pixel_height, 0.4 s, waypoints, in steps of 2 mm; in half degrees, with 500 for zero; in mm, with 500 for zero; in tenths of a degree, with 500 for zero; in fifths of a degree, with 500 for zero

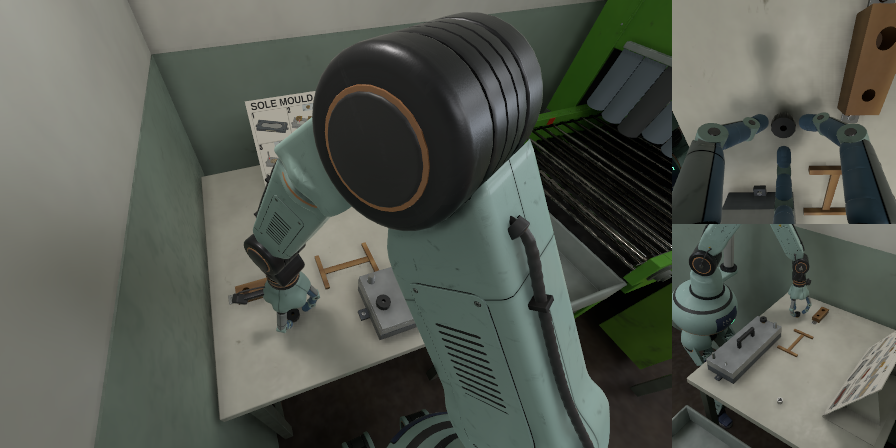R -98 639 286, 0 100 0, 20 0 98, 41, tips 0 -29 147, 25 14 146, -25 15 147. Base. Head -19 50. Camera 1526, 0 76 65, 100 0 0

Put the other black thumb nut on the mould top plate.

R292312436500500500501t500500500i500500500m500500500 B500500500
